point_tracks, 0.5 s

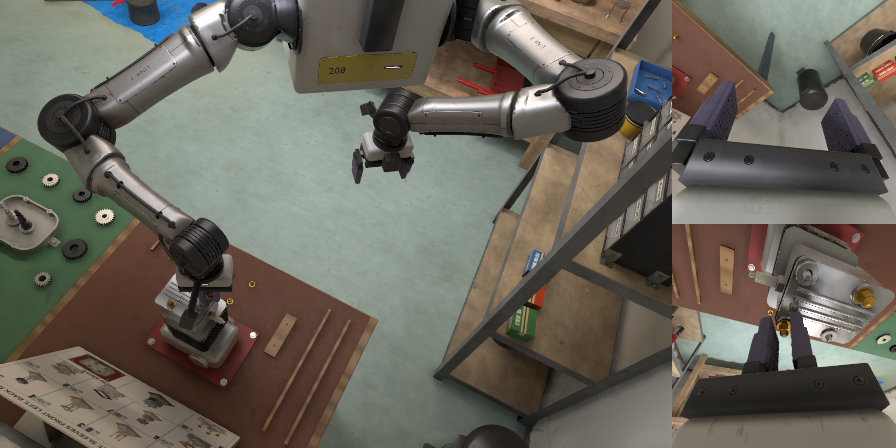R -246 130 977, -11 53 84, -99 -2 -12, 17. L 95 -115 1095, -12 53 84, 97 -12 21, 94. Base. Camera 1164, 12 -53 -84
0: (202.1, 260.7, 0.876)
1: (218.5, 289.7, 0.979)
2: (199.3, 289.7, 0.975)
10: (390.0, 132.7, 0.994)
11: (403.2, 167.7, 1.107)
12: (353.5, 173.0, 1.082)
base: (0.000, 0.000, 0.000)

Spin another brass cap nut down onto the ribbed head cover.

0: (202.1, 260.9, 0.877)
1: (216.2, 291.0, 0.978)
2: (201.5, 288.8, 0.977)
10: (390.0, 132.6, 0.994)
11: (403.2, 167.7, 1.107)
12: (353.5, 172.9, 1.083)
